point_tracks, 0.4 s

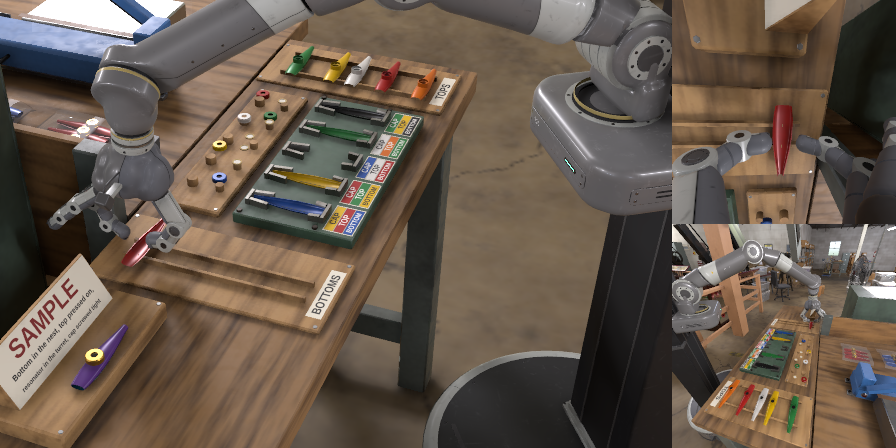R -299 24 1548, -8 78 62, -93 -28 23, 28, tips 0 -27 158, 30 124 157, 0 25 160, -30 123 159. Base. Camera 976, 1 -80 -60
0: (133.8, 174.7, 1.473)
1: (151.7, 243.1, 1.543)
2: (123.2, 234.1, 1.554)
3: (0.000, -0.027, 0.158)
4: (0.030, 0.124, 0.157)
5: (0.000, 0.025, 0.160)
6: (-0.030, 0.123, 0.159)
base: (0.000, 0.000, 0.000)

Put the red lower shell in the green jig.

0: (135.3, 184.3, 1.483)
1: (152.9, 251.9, 1.553)
2: (124.5, 242.9, 1.564)
5: (0.000, 0.026, 0.159)
6: (-0.030, 0.125, 0.156)
